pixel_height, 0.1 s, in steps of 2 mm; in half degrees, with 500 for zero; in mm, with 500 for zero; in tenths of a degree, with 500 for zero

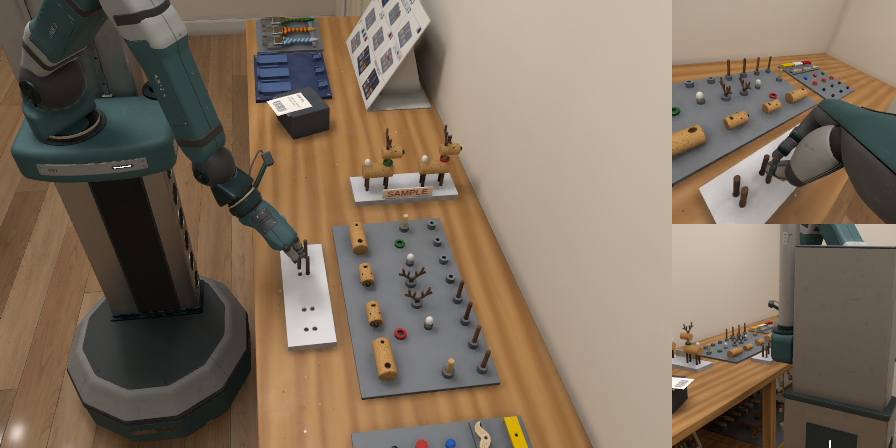R -57 800 724, 36 90 23, 54 0 -84, 0, tips 16 33 125, 17 52 126, 6 43 69. Base. Camera 1707, 1 71 71, 100 -2 0

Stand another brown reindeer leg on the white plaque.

R298253451497499497501t500505499i500500499m500500501 B500500500
